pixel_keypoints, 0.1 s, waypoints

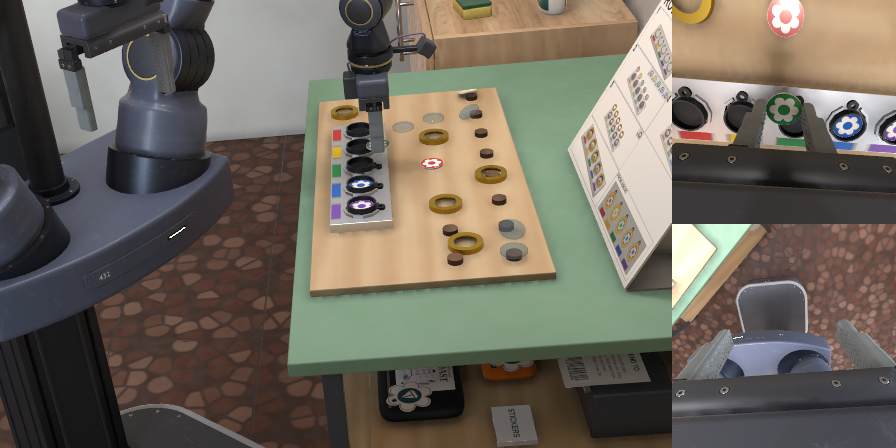R -239 -142 1221, 9 87 49, -62 43 -65, 110. L 66 -136 1697, 9 87 49, -1 49 -87, 37. Camera 1583, -9 -87 -49

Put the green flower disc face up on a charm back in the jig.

R272163500333286500249345500 L516284495522401496522380494
